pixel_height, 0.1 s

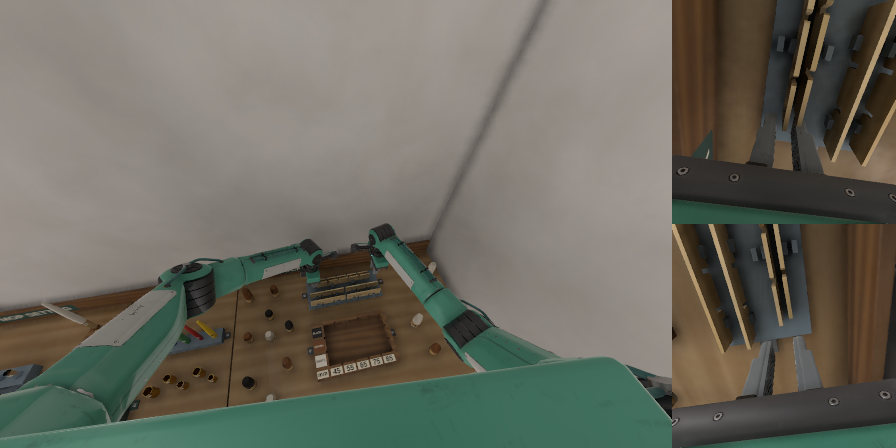R 157 807 499, 0 100 0, -20 0 98, 20. L -90 847 460, 0 100 0, 20 0 -98, 16. Base. Head -6 47. Camera 881, 0 73 68, 100 0 0

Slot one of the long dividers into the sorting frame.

R373267074 L318280033 B500500500
